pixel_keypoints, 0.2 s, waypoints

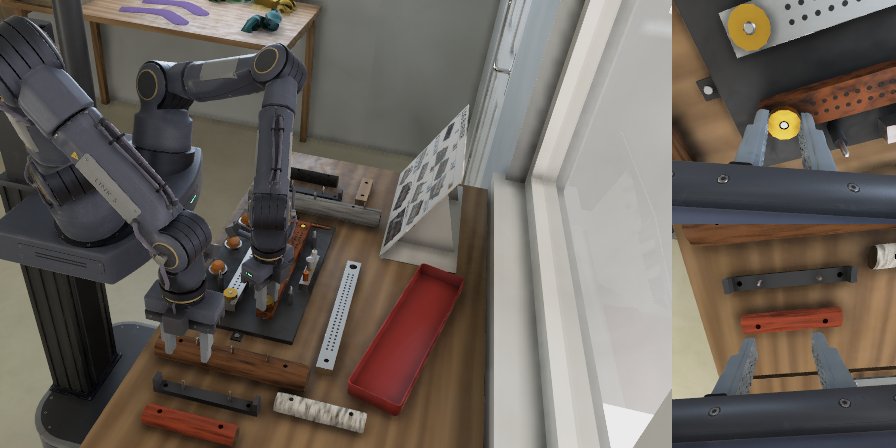R -240 203 965, -10 80 59, 97 20 -12, 50. L -144 158 1244, -9 81 59, 57 -44 69, 27. Base. Camera 910, 9 -81 -58

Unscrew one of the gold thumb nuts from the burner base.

R349604501 L432546499431607493429617506 B501500500
